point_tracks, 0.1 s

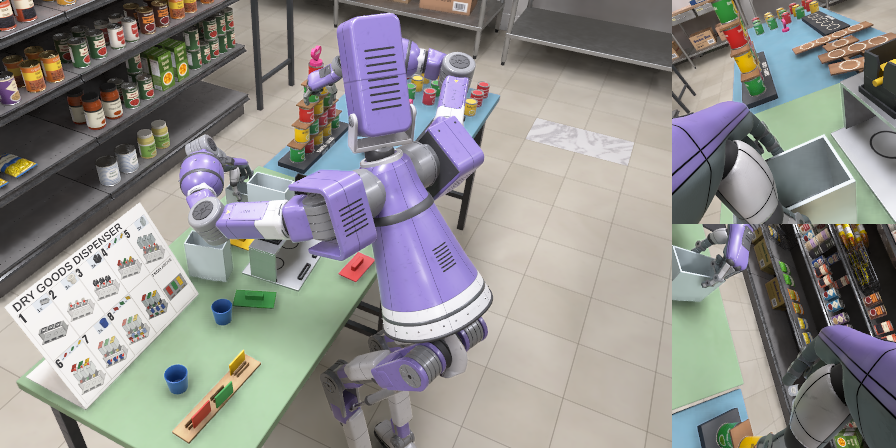R -53 -384 1957, -8 48 88, -99 7 -12, 38, tips 15 10 125, 15 83 126, 6 44 74, -10 40 66. L -276 -104 1901, 22 82 53, -39 57 -73, 42, tips 15 -8 124, 15 -86 125, 7 -44 74, -10 -40 66. Base. Camera 1248, 3 -78 -63
0: (320.2, 74.2, 1.852)
1: (327.3, 100.1, 1.960)
2: (308.8, 100.8, 1.953)
3: (0.015, 0.010, 0.125)
4: (0.015, 0.083, 0.126)
5: (0.006, 0.044, 0.074)
6: (-0.010, 0.040, 0.066)
10: (232.4, 154.3, 1.837)
11: (239.3, 194.4, 1.878)
12: (249.4, 183.6, 1.923)
13: (0.015, -0.008, 0.124)
14: (0.015, -0.086, 0.125)
15: (0.007, -0.044, 0.074)
16: (-0.010, -0.040, 0.066)
base: (0.000, 0.000, 0.000)

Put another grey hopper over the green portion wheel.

0: (320.2, 74.2, 1.852)
1: (327.3, 100.1, 1.960)
2: (308.9, 100.8, 1.953)
6: (-0.010, 0.040, 0.065)
10: (232.5, 154.9, 1.838)
11: (239.8, 194.4, 1.881)
12: (248.9, 184.6, 1.922)
13: (0.015, -0.011, 0.124)
14: (0.015, -0.081, 0.125)
15: (0.007, -0.044, 0.073)
